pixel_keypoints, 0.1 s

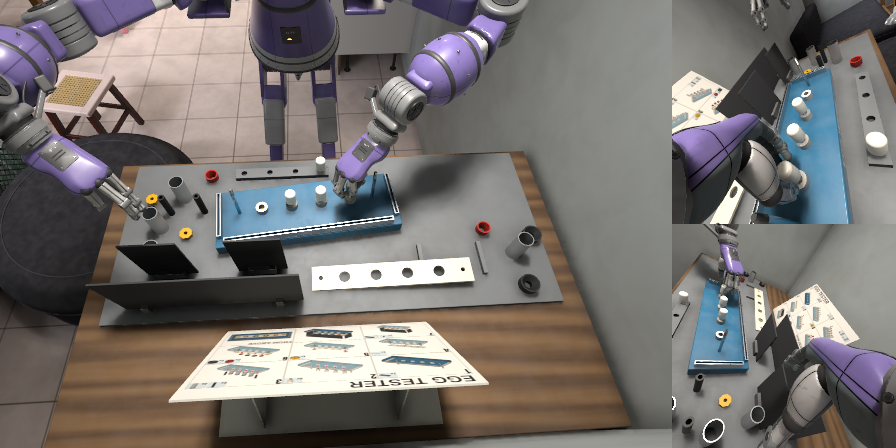R -404 -49 671, -1 49 87, 88 42 -23, 96, tips 15 -12 123, 23 106 124, 6 106 125, -10 40 66. L 36 -89 845, 0 49 87, 77 -56 31, 30, tips 15 -24 124, 24 -69 125, 6 -69 125, -10 -40 65. Base. Camera 797, 1 -49 -87

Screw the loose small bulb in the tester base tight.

R237393500t500500500i500500500m500500500r500500500 L517387501519430502510450498t500499500i500500500m500500500r500500501 B500500500
